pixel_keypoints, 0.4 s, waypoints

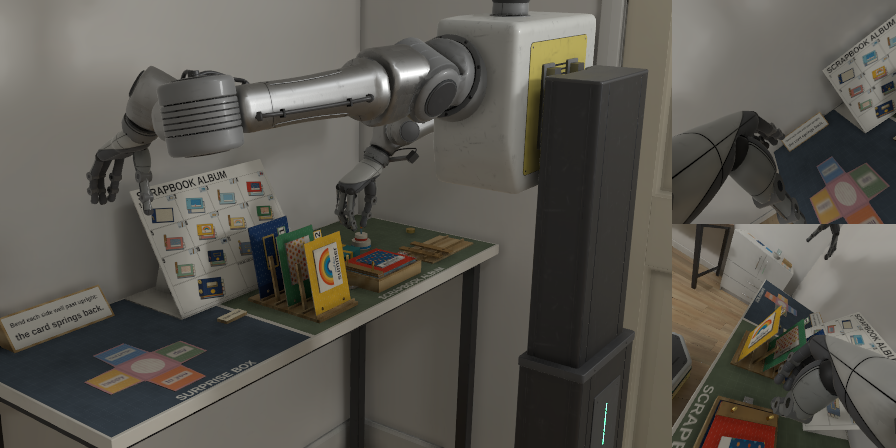R 50 -3 2122, -2 95 31, -81 16 -57, 18, tips 16 33 134, 26 67 136, 6 67 136, -11 44 71. L -372 -41 1615, -1 96 29, 78 18 -59, 104, tips 9 10 133, 25 -112 135, 6 -113 135, -11 -113 131. Base. Camera 766, 0 -96 -29

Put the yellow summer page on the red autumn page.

R510387472515464467503464476t500505498i500496499m500496498r501500500 L290367500 B500500500
